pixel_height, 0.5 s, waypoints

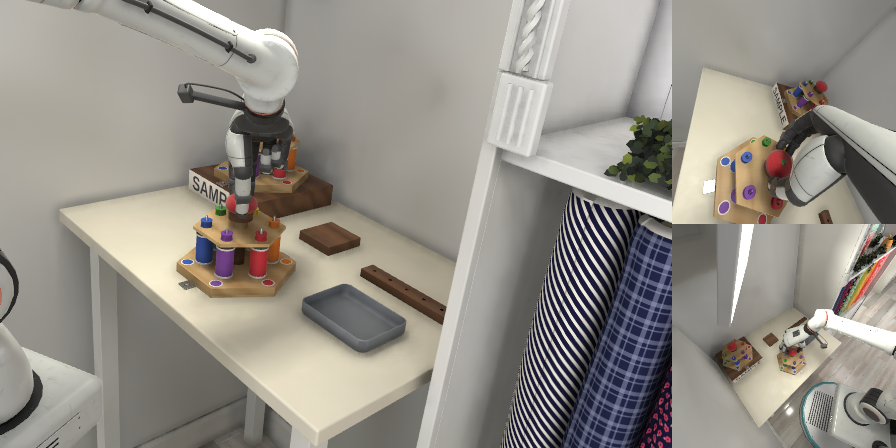R -112 444 1064, 0 100 -1, -12 1 99, 48, tips 21 29 177, 34 99 178, 9 99 178, -14 58 81, -31 59 73. Camera 587, 5 41 91, 99 -12 0

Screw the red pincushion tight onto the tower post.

R241197143501559499485t502516497i499492498m500490497r500502498l500501499
